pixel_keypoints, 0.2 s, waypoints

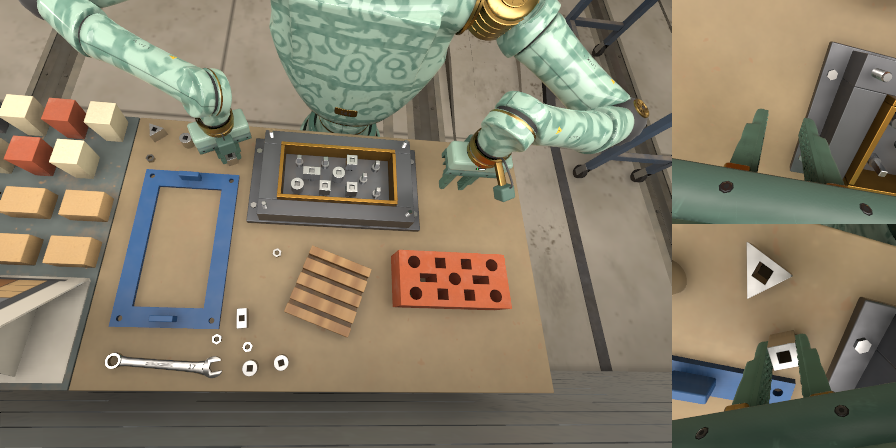R -248 -161 736, -11 31 94, 90 -38 23, 23. L 251 -88 674, -10 32 94, -99 -5 -9, 31. Base. Camera 691, 10 -32 -94

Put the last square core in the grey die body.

R380340468385393474400386472 L645393500604437500626439500 B500500500
